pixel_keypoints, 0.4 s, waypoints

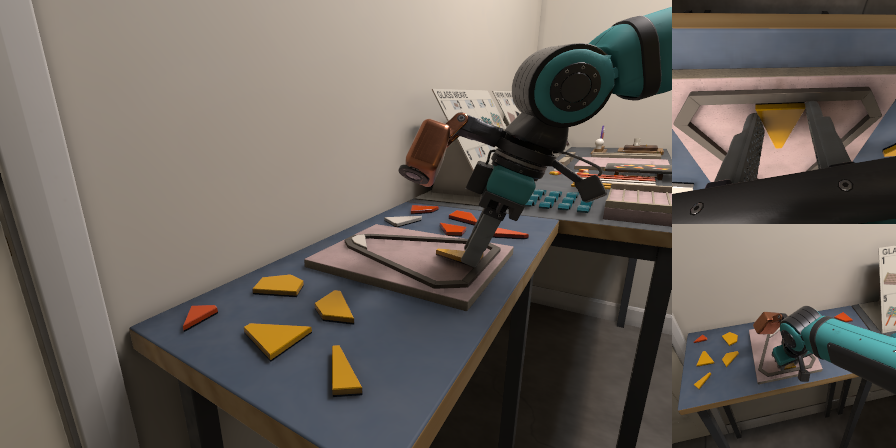R 189 36 525, -29 87 41, -39 28 -88, 38. Camera 229, -4 -96 -29

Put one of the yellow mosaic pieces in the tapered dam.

R677418500637525512633553487
